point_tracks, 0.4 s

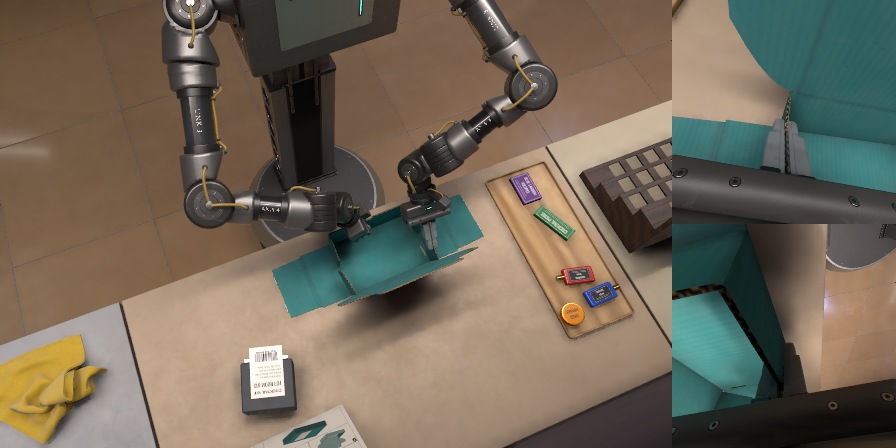R 75 5 1483, 39 21 90, -40 -84 37, 3. L 240 49 1425, 23 89 40, -94 31 -15, 2. Base. Camera 2251, 1 -40 -92
0: (346.7, 214.7, 1.375)
1: (365.4, 228.5, 1.478)
2: (361.8, 221.2, 1.487)
10: (422.5, 199.3, 1.377)
11: (426.3, 243.8, 1.423)
12: (434.4, 241.1, 1.427)
base: (0.000, 0.000, 0.000)

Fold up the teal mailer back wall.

0: (348.9, 218.4, 1.372)
1: (367.4, 232.3, 1.475)
2: (364.4, 225.8, 1.483)
10: (419.6, 199.4, 1.404)
11: (426.0, 244.8, 1.437)
12: (433.2, 242.4, 1.440)
